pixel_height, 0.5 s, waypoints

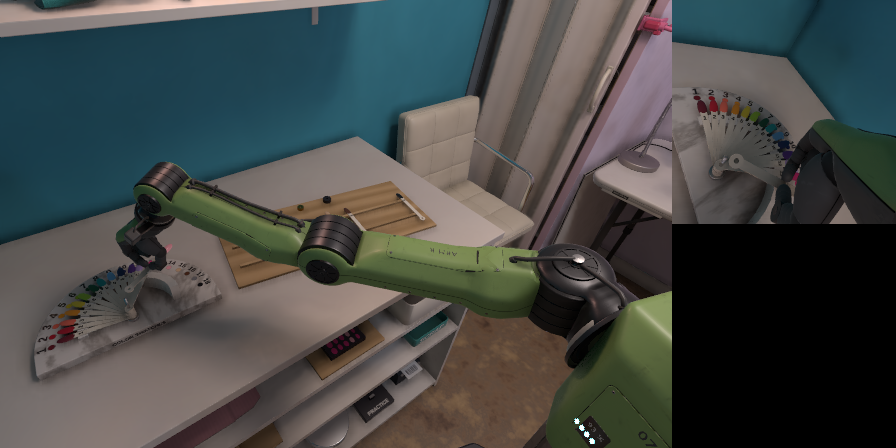R -339 570 533, 11 99 -3, -91 12 39, 0, tips 18 35 107, 19 55 107, 6 44 71, -10 40 63. Base. Camera 659, 3 64 77, 100 -4 0

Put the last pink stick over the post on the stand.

R146275078501500501500t500501499i500499500m500500502r500500500 B500500500
